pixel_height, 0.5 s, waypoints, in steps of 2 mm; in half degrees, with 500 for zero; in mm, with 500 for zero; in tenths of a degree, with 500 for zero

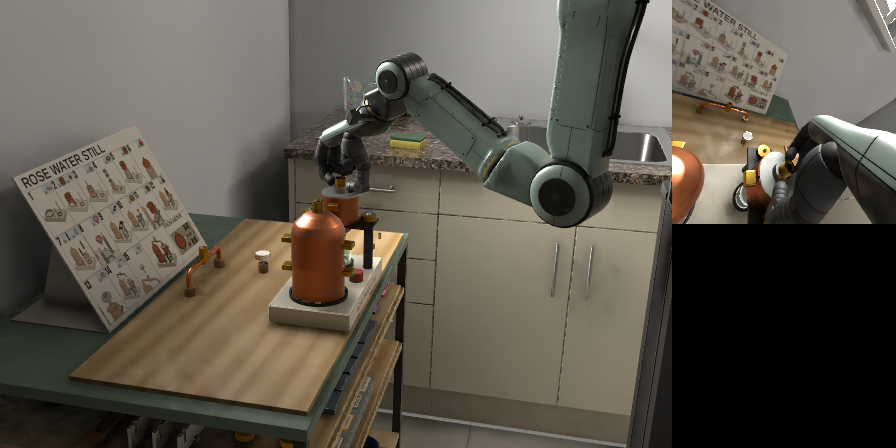R 14 449 1465, -1 100 3, -65 -3 76, 22, tips 22 28 128, 23 84 131, 8 53 90, -13 49 80. Base. Camera 1504, 0 33 94, 100 -1 0

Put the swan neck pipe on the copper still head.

R341161554500500500499t500500500i500500499m500500499r500500499 B500500500
